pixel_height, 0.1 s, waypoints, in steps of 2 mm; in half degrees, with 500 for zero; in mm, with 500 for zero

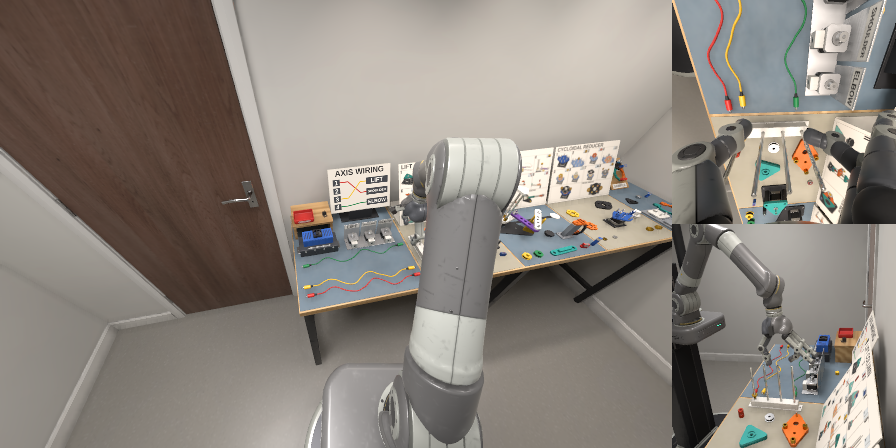R 294 654 623, 4 100 9, -16 -8 98, 67, tips 0 -56 176, 30 121 160, 0 35 163, -30 121 160. Camera 1654, 0 71 71, 100 0 0

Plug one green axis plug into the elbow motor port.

R405229485503528498481t500511494i500504497m500490497r500503497
